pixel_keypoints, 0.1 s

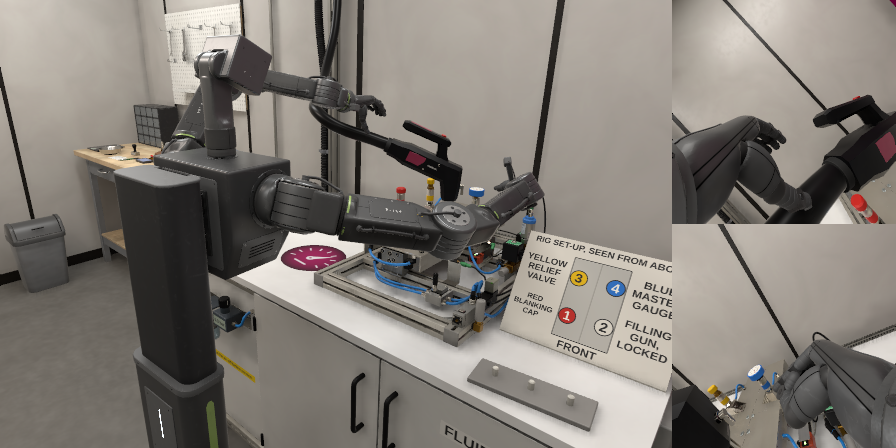R 459 -100 1299, -45 5 89, 88 -16 45, 0, tips 18 37 68, 15 39 104, 5 36 62, -9 34 56, -19 32 50. L 116 -304 1359, 43 64 64, -60 73 -33, 68, tips 13 1 104, 17 -79 105, 3 -79 105, -11 -79 102, -23 -79 90. Base. Camera 650, 0 -94 -33

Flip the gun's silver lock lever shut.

R694438500t500500500i500501500m500500500r500500500l500500500 L516275479524340480540314479t496495500i500499500l500499500 B500500500
